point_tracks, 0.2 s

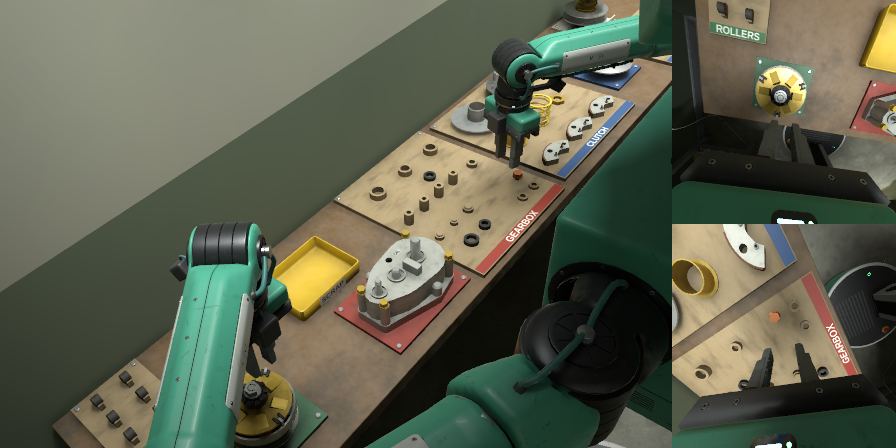R 347 -136 1286, 10 74 66, 45 56 -69, 33. L -103 186 863, 10 73 67, 66 -56 50, 19. Base. Camera 880, -10 -73 -67
0: (511.4, 104.3, 1.206)
1: (498.3, 149.3, 1.305)
2: (515.0, 162.0, 1.268)
10: (241.7, 302.7, 0.783)
11: (269.5, 350.6, 0.873)
12: (249.0, 369.5, 0.854)
base: (0.000, 0.000, 0.000)

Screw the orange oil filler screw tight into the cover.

0: (521.9, 106.5, 1.236)
1: (506.6, 151.3, 1.332)
2: (527.0, 161.7, 1.299)
10: (241.9, 302.5, 0.783)
11: (269.5, 350.5, 0.873)
12: (249.0, 369.4, 0.854)
